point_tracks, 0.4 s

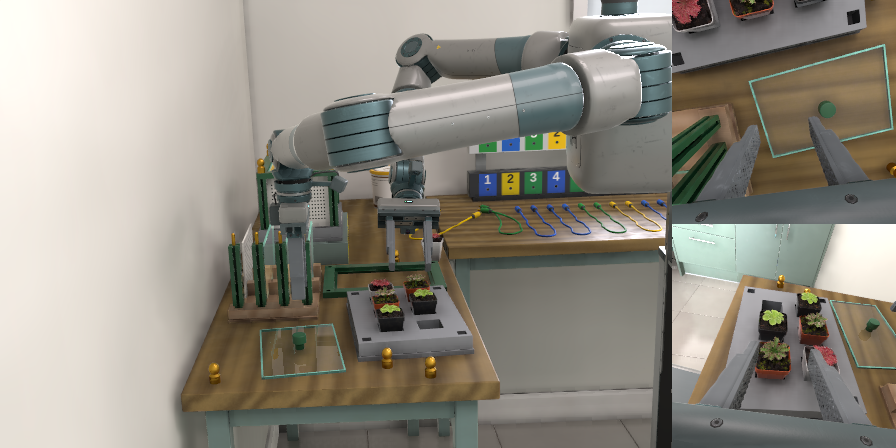R 148 78 1622, -4 71 -70, -100 -2 4, 60. L -68 116 1509, 4 97 25, -1 25 -97, 60. Base. Camera 586, -5 -97 -25
0: (407.6, 219.5, 1.707)
1: (429.0, 262.4, 1.621)
2: (389.0, 261.7, 1.624)
10: (294.7, 223.1, 1.479)
11: (297.1, 292.7, 1.471)
12: (299.3, 278.8, 1.548)
base: (0.000, 0.000, 0.000)

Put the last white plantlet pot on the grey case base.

0: (414.0, 199.3, 1.750)
1: (419.6, 250.8, 1.686)
2: (382.3, 242.9, 1.702)
10: (294.8, 222.8, 1.480)
11: (297.3, 292.4, 1.471)
12: (299.5, 278.6, 1.549)
